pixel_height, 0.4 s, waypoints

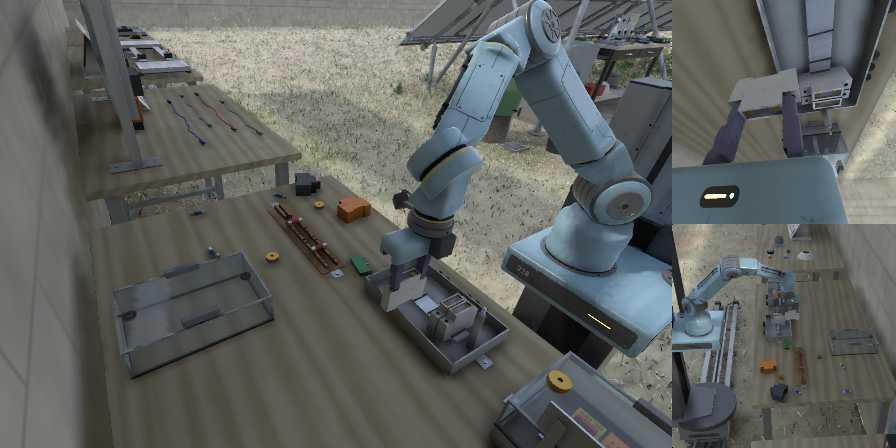R 158 395 459, -1 100 -1, 85 1 52, 44. Base. Camera 524, 3 56 83, 100 -5 0

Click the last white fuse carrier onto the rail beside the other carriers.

R453267113501500499490 B500500500
